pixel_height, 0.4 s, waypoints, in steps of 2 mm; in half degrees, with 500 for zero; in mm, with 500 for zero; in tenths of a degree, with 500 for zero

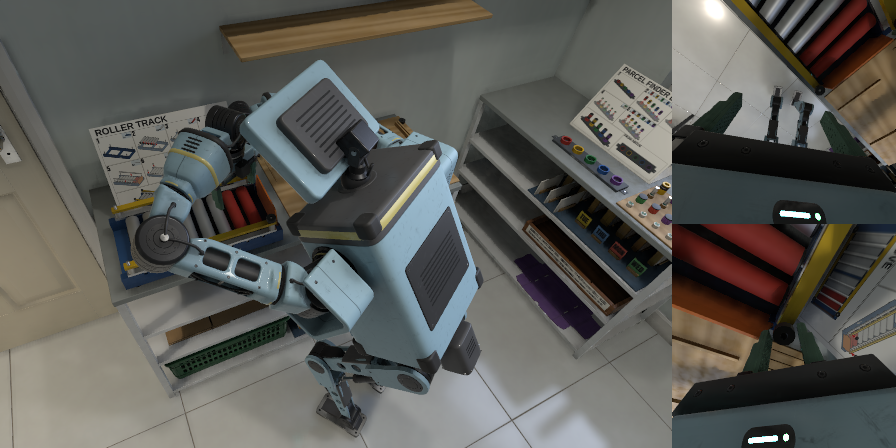R -225 999 1098, 0 100 1, -91 0 42, 36. L -200 815 810, 0 100 0, 55 0 84, 110. Base. Camera 1880, 5 75 66, 100 -7 0

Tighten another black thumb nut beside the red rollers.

R246168441500396499500 B500500500
